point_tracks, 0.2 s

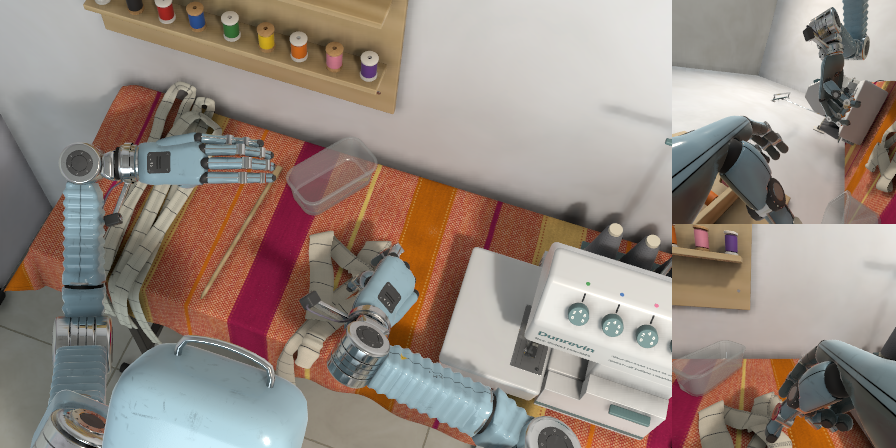R 49 80 1364, -41 11 90, 66 -65 38, 17, tips 17 59 128, 16 117 127, 6 70 81, -9 63 72, -20 61 63. L -161 -80 1388, 63 3 78, -78 3 63, 108, tips 16 -23 126, 25 -155 127, 7 -155 127, -11 -156 122, -28 -156 103. Camera 1330, 1 -49 -87
0: (401.2, 267.9, 1.256)
1: (358.0, 280.2, 1.357)
2: (372.8, 264.6, 1.371)
3: (0.017, 0.059, 0.128)
4: (0.016, 0.117, 0.127)
5: (0.006, 0.070, 0.081)
6: (-0.009, 0.063, 0.072)
7: (-0.020, 0.061, 0.063)
10: (181.0, 168.4, 1.295)
11: (210.4, 176.8, 1.428)
12: (265.3, 171.4, 1.348)
13: (0.016, -0.023, 0.126)
14: (0.025, -0.155, 0.127)
15: (0.007, -0.155, 0.127)
16: (-0.011, -0.156, 0.122)
17: (-0.028, -0.156, 0.103)

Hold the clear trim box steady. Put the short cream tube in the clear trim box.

0: (401.3, 267.8, 1.256)
1: (358.4, 279.8, 1.358)
2: (372.4, 265.0, 1.371)
3: (0.016, 0.060, 0.128)
5: (0.007, 0.069, 0.081)
10: (191.3, 170.3, 1.302)
11: (218.5, 171.8, 1.435)
12: (274.0, 178.2, 1.357)
